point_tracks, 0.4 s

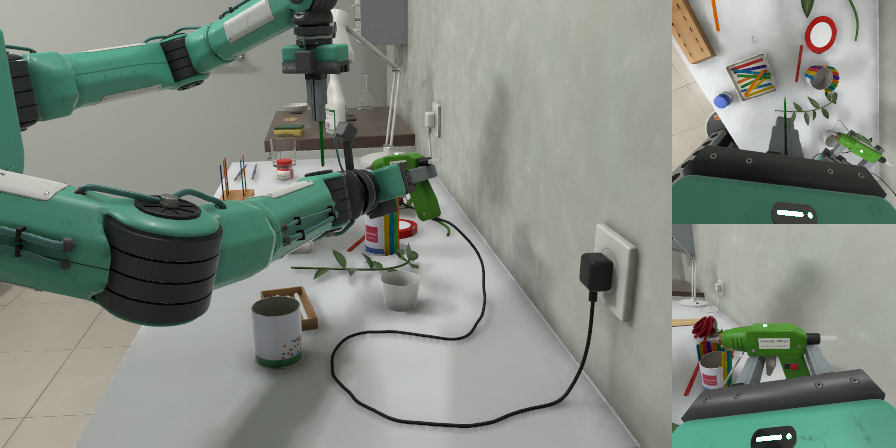R 126 -77 1068, 69 -22 69, 67 -18 -72, 55. L -33 -198 1185, 4 95 31, 89 11 -45, 1. Base. Camera 438, -4 -95 -30
0: (364.0, 189.1, 0.985)
1: (395.9, 181.0, 1.095)
2: (430.8, 170.1, 1.041)
10: (313.6, 44.1, 1.148)
11: (322.0, 113.3, 1.180)
12: (311.8, 112.9, 1.190)
base: (0.000, 0.000, 0.000)

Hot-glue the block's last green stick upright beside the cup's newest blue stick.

0: (363.6, 189.5, 0.985)
1: (395.6, 181.3, 1.095)
2: (430.5, 170.5, 1.041)
10: (342.0, 43.0, 1.078)
11: (350.0, 116.7, 1.109)
12: (339.8, 116.2, 1.119)
